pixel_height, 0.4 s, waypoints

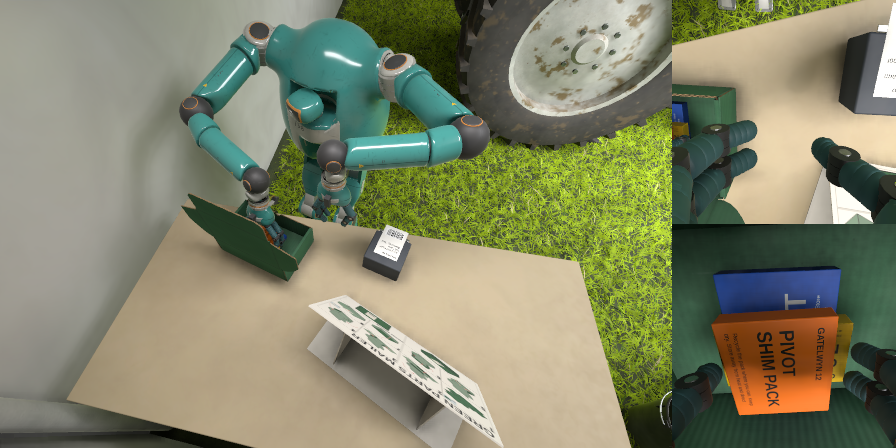R -241 841 512, -9 98 -20, 89 0 -45, 92, tips 0 -55 146, 12 56 146, -12 52 147. L -7 696 491, 1 100 0, 90 -1 -44, 39, tips 0 29 146, 12 -28 147, -12 -27 147. Base. Camera 898, 0 83 56, 100 0 0

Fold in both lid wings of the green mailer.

R261233083500500500499t500500500i500498500m500501500 L334217202500500500499t500500500i500500500m500500500 B500500500
